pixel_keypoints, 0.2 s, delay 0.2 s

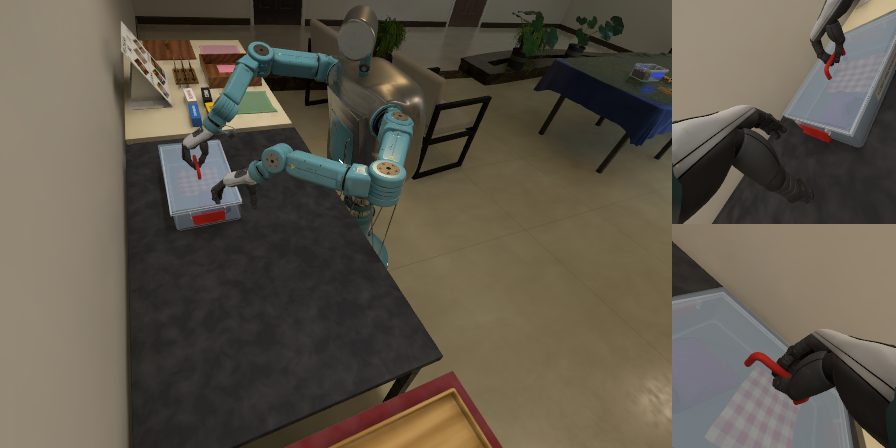R -484 -206 1187, -17 75 63, -89 16 -43, 0, tips 15 43 122, 24 54 124, 6 52 123. L -294 -66 1009, -23 69 68, 97 19 14, 88, tips 15 4 125, 24 -99 125, 6 -98 125. Base. Camera 850, 12 -71 -69

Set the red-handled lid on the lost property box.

R359364502365411502359412502t502512495i498492497m499497498 L402417500421471500381460499t500500499i500500500m500500500 B500500500
